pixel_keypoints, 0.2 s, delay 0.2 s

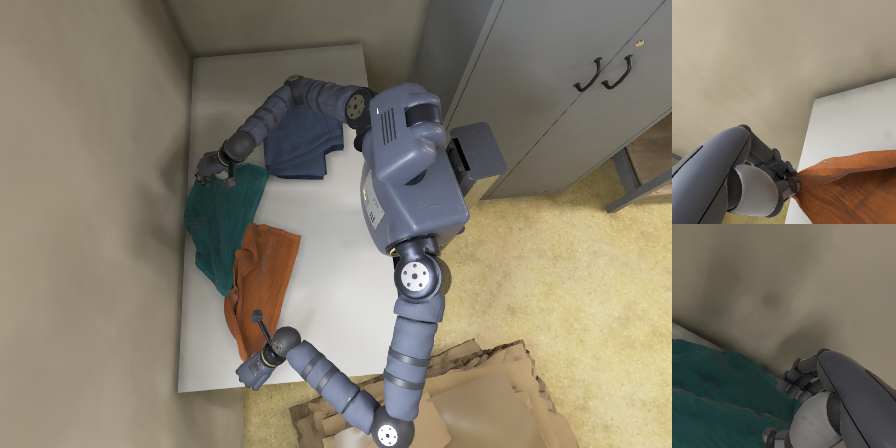R -379 -130 1190, -8 38 92, -100 -5 -6, 42, tips 15 18 125, 21 75 126, 4 75 126, -13 76 121, -27 78 109. L -240 414 1075, -15 40 91, 76 -54 36, 0, tips 23 -44 123, 23 -56 127, 6 -43 121, -12 -47 122, -28 -49 109. Base. Camera 2025, -2 -33 -94

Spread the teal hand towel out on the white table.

R357426534380453531357454531t500500500l500500501 L413711500418711500413718500t499464477i496532484m499504497r500500500l500499500
